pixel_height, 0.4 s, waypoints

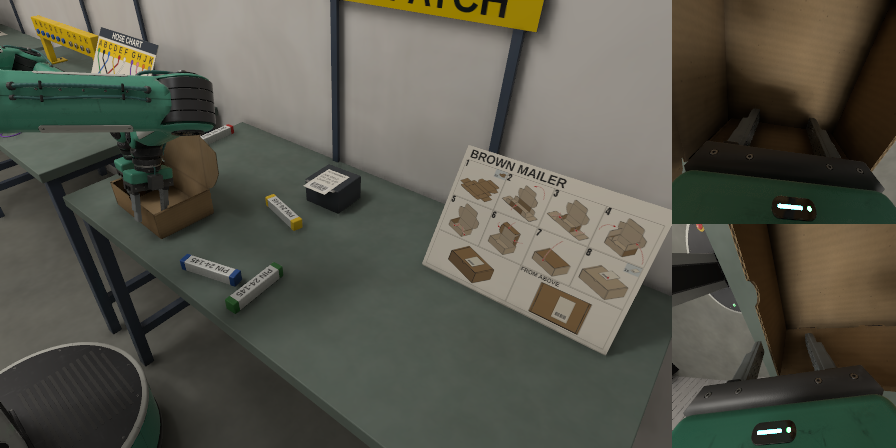R -491 702 1005, -7 96 -27, 66 25 71, 62. L -572 744 1179, 1 100 -1, -69 0 -73, 70. Base. Camera 758, -1 59 81, 100 1 0

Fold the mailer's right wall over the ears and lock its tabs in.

R154218057478503525508 L146194002500500500500 B500500501
